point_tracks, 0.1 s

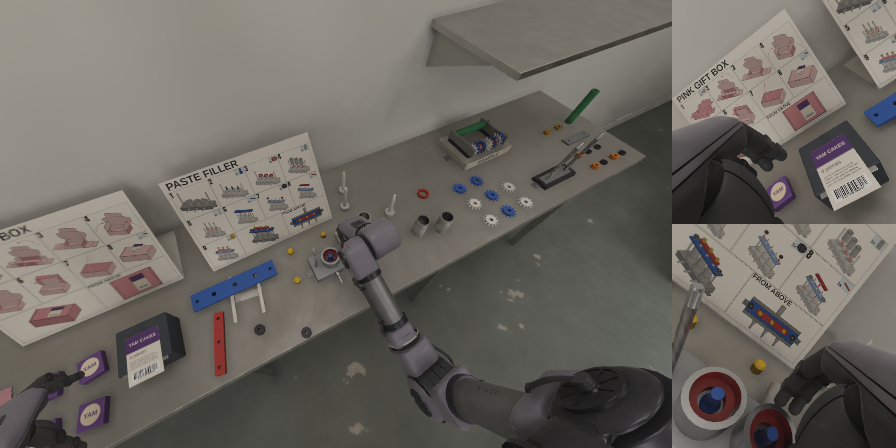R 39 63 784, 2 53 84, -45 -75 48, 48, tips 15 16 125, 23 77 125, 5 80 126, -12 42 56, -28 40 52. L -455 327 456, 0 53 85, 56 70 -44, 96, tips 15 12 123, 26 -105 124, 5 -106 125, -16 -106 122, -40 -102 103. Base. Head -34 58. Camera 776, 0 -53 -85
0: (349.2, 222.7, 0.683)
1: (353.6, 253.3, 0.768)
2: (342.8, 235.4, 0.800)
3: (0.015, 0.016, 0.125)
4: (0.023, 0.077, 0.125)
5: (0.005, 0.080, 0.126)
6: (-0.012, 0.042, 0.056)
7: (-0.028, 0.040, 0.052)
10: (-1.5, 417.3, 0.354)
11: (77.7, 446.5, 0.431)
12: (69.8, 378.5, 0.482)
13: (0.015, 0.012, 0.123)
14: (0.026, -0.105, 0.124)
15: (0.005, -0.106, 0.125)
16: (-0.016, -0.106, 0.122)
17: (-0.040, -0.102, 0.103)
base: (0.000, 0.000, 0.000)
head: (-0.592, 1.010)

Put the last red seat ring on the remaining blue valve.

0: (350.5, 217.1, 0.662)
1: (355.1, 249.5, 0.746)
2: (343.5, 230.6, 0.780)
3: (0.015, 0.014, 0.125)
4: (0.023, 0.079, 0.125)
5: (0.005, 0.080, 0.125)
6: (-0.012, 0.040, 0.062)
7: (-0.027, 0.038, 0.057)
10: (-1.5, 417.1, 0.354)
11: (77.6, 446.4, 0.431)
12: (69.8, 378.3, 0.482)
